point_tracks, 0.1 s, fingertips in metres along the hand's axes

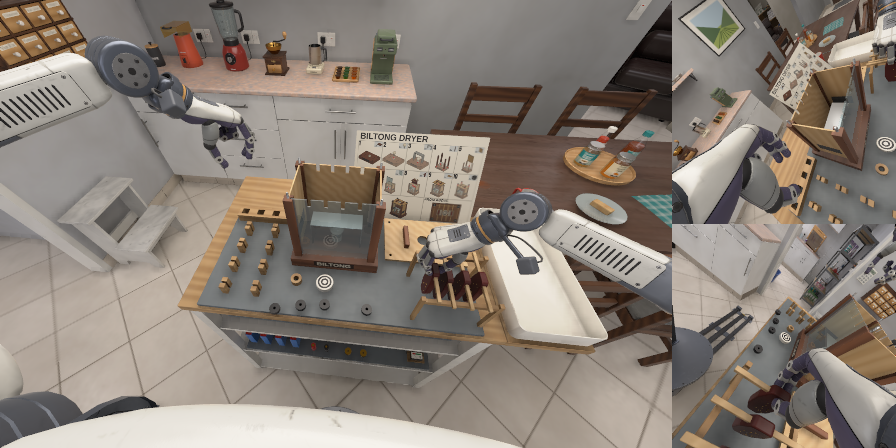R 237 106 598, 0 65 76, -99 -8 7, 11, tips 15 33 124, 24 59 125, 7 59 125, -9 40 59, -21 39 54. L -220 -147 550, 0 65 76, -72 53 -45, 39, tips 15 -20 124, 23 -73 126, 6 -73 125, -10 -40 66, -22 -39 59. Base. Head 6 50. Camera 692, 0 -65 -76
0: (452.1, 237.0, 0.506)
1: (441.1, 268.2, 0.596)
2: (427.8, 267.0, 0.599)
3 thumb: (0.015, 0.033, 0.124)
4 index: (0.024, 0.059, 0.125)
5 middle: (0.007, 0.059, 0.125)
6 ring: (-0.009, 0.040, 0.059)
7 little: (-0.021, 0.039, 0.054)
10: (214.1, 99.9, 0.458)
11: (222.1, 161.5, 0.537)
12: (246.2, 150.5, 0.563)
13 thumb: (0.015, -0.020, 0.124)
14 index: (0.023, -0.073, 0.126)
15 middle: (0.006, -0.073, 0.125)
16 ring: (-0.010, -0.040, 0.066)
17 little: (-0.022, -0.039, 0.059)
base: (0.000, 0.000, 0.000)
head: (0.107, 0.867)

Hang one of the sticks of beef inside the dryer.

0: (462.4, 218.9, 0.464)
1: (446.3, 255.2, 0.555)
2: (437.1, 254.4, 0.556)
3 thumb: (0.017, 0.050, 0.118)
4 index: (0.022, 0.051, 0.123)
5 middle: (0.006, 0.052, 0.122)
6 ring: (-0.010, 0.041, 0.058)
7 little: (-0.021, 0.040, 0.053)
10: (213.9, 100.0, 0.458)
11: (222.0, 161.6, 0.536)
12: (246.1, 150.6, 0.562)
14 index: (0.023, -0.074, 0.126)
16 ring: (-0.010, -0.040, 0.065)
